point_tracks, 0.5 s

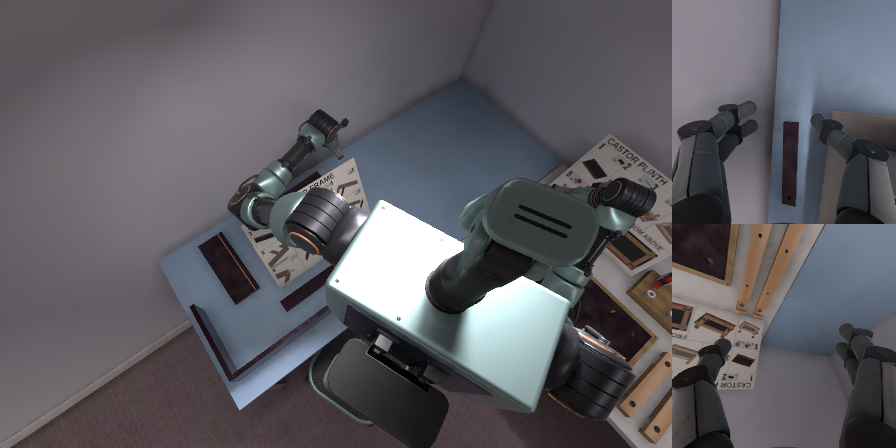R 648 -62 974, 8 -2 100, -91 -42 6, 119, tips 0 -69 145, 12 68 147, -12 67 147. L -16 -278 1222, 9 2 100, 59 81 -7, 59, tips 0 39 145, 12 -38 146, -12 -38 146. Base. Camera 1195, 1 -41 -91
0: (591.0, 199.2, 0.854)
1: (586.1, 211.3, 0.970)
2: (539.7, 190.9, 0.978)
3: (0.000, -0.069, 0.145)
4: (0.012, 0.068, 0.147)
5: (-0.012, 0.067, 0.147)
10: (326.6, 135.7, 1.102)
11: (337.0, 153.8, 1.219)
12: (324.0, 136.2, 1.225)
13: (0.000, 0.039, 0.145)
14: (0.012, -0.038, 0.146)
15: (-0.012, -0.038, 0.146)
base: (0.000, 0.000, 0.000)

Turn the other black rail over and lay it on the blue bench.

0: (591.1, 199.1, 0.854)
1: (586.1, 211.3, 0.970)
2: (539.8, 190.9, 0.978)
10: (303.1, 155.3, 1.149)
11: (313.1, 178.0, 1.255)
12: (300.9, 162.1, 1.274)
